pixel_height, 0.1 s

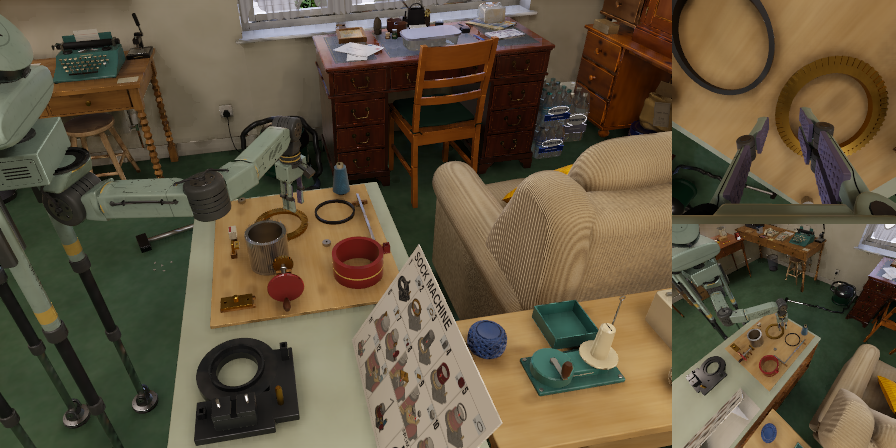R -173 880 1339, 0 100 0, -61 -1 -79, 38. Base. Camera 942, -3 59 81, 100 5 0

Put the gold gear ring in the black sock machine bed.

R294202058500500500500 B500500500
